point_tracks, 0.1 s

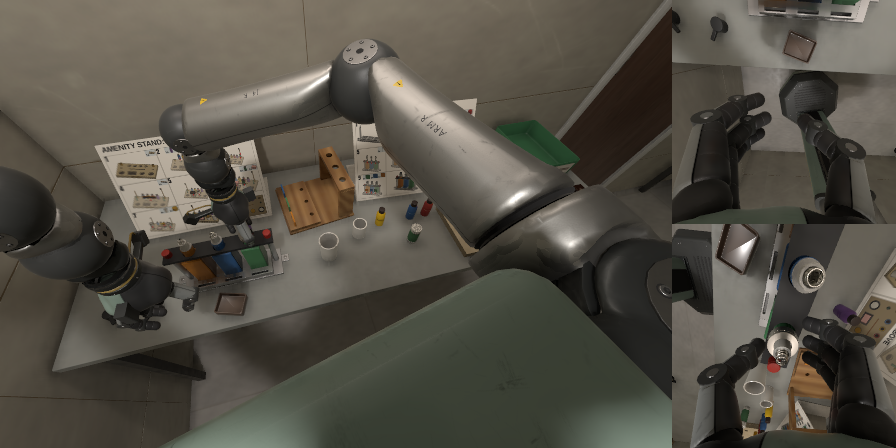R -233 22 676, 0 57 82, -57 -67 47, 43, tips 0 -31 145, 23 29 147, 0 30 147, -23 29 146. L -301 156 489, -1 57 82, 97 -18 13, 30, tips 0 25 145, 23 -30 147, 0 -22 147, -23 -30 146. Base. Head -26 55. Camera 742, 0 -57 -82
0: (227.8, 201.2, 0.577)
1: (248.7, 240.1, 0.661)
2: (238.7, 223.1, 0.691)
3: (0.000, -0.031, 0.145)
4: (0.023, 0.029, 0.147)
5: (0.000, 0.030, 0.147)
6: (-0.023, 0.029, 0.146)
10: (131.0, 282.4, 0.390)
11: (185.8, 304.3, 0.492)
12: (157.4, 310.3, 0.486)
13: (0.000, 0.025, 0.145)
14: (0.023, -0.030, 0.147)
15: (0.000, -0.022, 0.147)
16: (-0.023, -0.030, 0.146)
base: (0.000, 0.000, 0.000)
head: (-0.446, 0.959)

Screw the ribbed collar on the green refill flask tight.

0: (228.0, 200.7, 0.576)
1: (253.7, 236.0, 0.665)
2: (234.1, 226.4, 0.682)
10: (131.0, 282.4, 0.390)
11: (185.9, 304.4, 0.492)
12: (157.3, 310.3, 0.486)
15: (0.000, -0.023, 0.147)
